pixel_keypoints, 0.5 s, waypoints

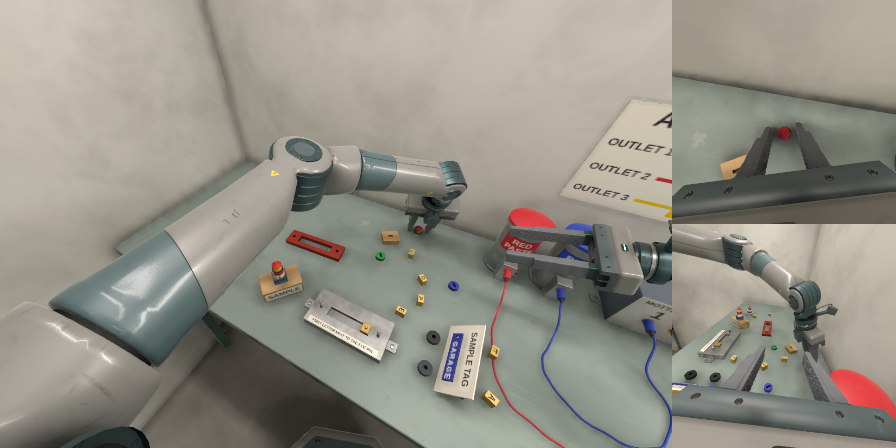R 373 41 531, -81 -12 57, 52 -60 61, 69. L 261 12 800, 6 41 91, 99 12 -12, 43. Base. Head 8 44. Camera 1435, 0 -72 -70

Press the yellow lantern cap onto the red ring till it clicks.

L592478499585505502578503496 B500500500 E501500
